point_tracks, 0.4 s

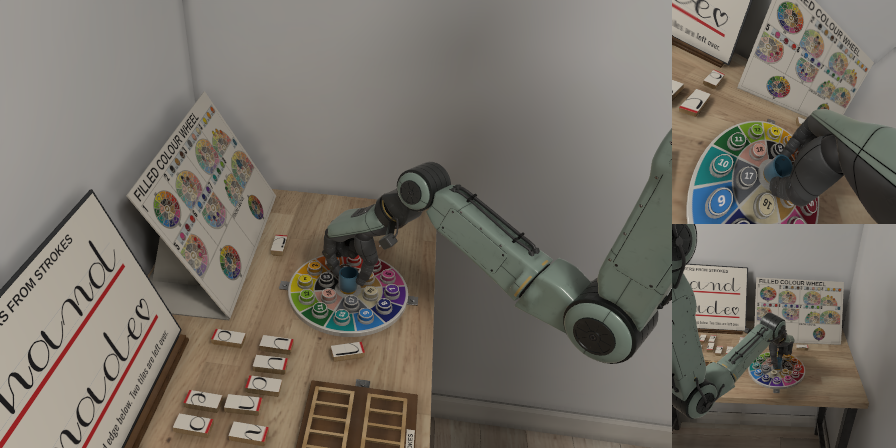R 25 94 1166, -2 81 58, -85 -32 41, 18, tips 18 30 148, 20 81 150, 8 54 77, -13 50 69. Base. Camera 815, 2 -81 -59
0: (350.0, 221.4, 1.096)
1: (356.2, 275.4, 1.159)
2: (339.4, 268.5, 1.174)
3: (0.018, 0.030, 0.148)
4: (0.020, 0.081, 0.150)
5: (0.008, 0.054, 0.077)
6: (-0.013, 0.050, 0.069)
base: (0.000, 0.000, 0.000)

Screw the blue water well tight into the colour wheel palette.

0: (349.7, 221.4, 1.095)
1: (350.7, 275.2, 1.158)
2: (344.5, 268.6, 1.173)
3: (0.022, 0.052, 0.142)
4: (0.023, 0.060, 0.144)
5: (0.008, 0.054, 0.076)
6: (-0.013, 0.052, 0.067)
